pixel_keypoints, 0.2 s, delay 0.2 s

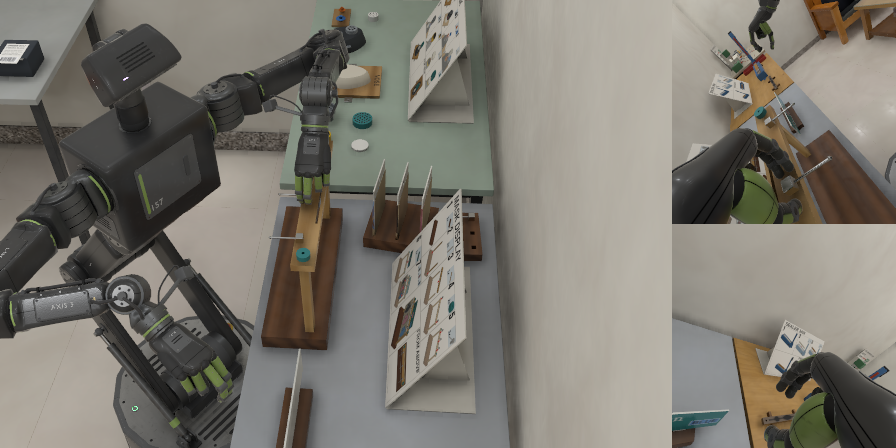R -215 288 1418, 29 81 50, 71 17 -69, 40, tips 15 19 124, 23 75 125, 6 74 125, -10 40 66, -22 40 59. L -65 -71 1796, 2 74 67, 10 -67 73, 31, tips 14 -22 124, 24 -68 125, 6 -68 125, -10 -41 66, -22 -40 59. Base. Camera 1508, -4 -71 -71

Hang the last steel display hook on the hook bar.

R352666500t500500500i500501500m500501500r500500500l501500499 L479373492484429490482448493t501498500i500500500m500500500r500500500l501501501 B500500500
